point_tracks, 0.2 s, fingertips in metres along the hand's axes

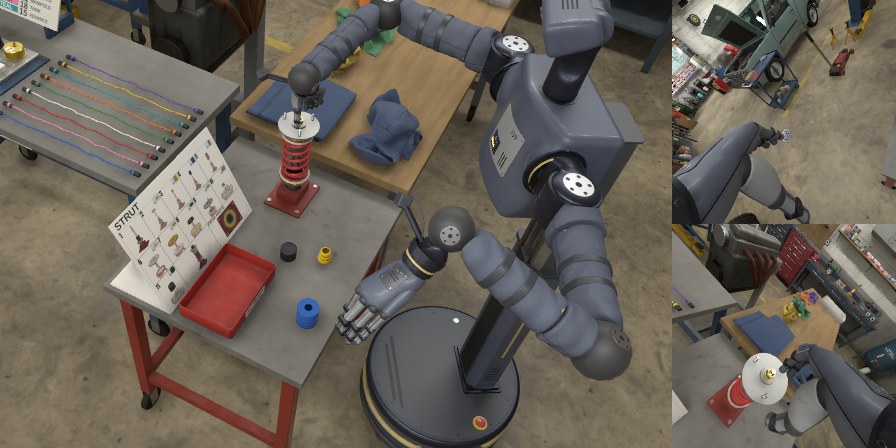R -94 -288 1743, -12 65 75, 18 -73 66, 60, tips 15 9 124, 23 84 126, 6 85 125, -10 40 66, -21 39 60. L 60 156 1147, -12 64 76, 86 -32 40, 96, tips 15 12 123, 21 -106 124, 4 -106 125, -13 -107 122, -28 -104 102. Base. Camera 1512, 11 -65 -76
0: (303.0, 76.2, 1.653)
1: (295.9, 123.0, 1.717)
2: (302.4, 103.9, 1.770)
3 thumb: (0.015, 0.009, 0.124)
4 index: (0.023, 0.084, 0.126)
5 middle: (0.006, 0.085, 0.125)
6 ring: (-0.010, 0.040, 0.066)
7 little: (-0.021, 0.039, 0.060)
10: (381.4, 272.4, 1.056)
11: (397.4, 300.9, 1.170)
12: (341.0, 325.7, 1.123)
13 thumb: (0.015, 0.012, 0.123)
14 index: (0.021, -0.106, 0.124)
15 middle: (0.004, -0.106, 0.125)
16 ring: (-0.013, -0.107, 0.122)
17 little: (-0.028, -0.104, 0.102)
base: (0.000, 0.000, 0.000)

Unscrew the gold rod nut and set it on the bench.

0: (303.4, 70.9, 1.688)
1: (293.6, 116.1, 1.753)
2: (305.5, 99.2, 1.804)
6 ring: (-0.010, 0.040, 0.065)
10: (381.6, 273.0, 1.056)
11: (397.5, 301.5, 1.170)
12: (341.2, 326.3, 1.124)
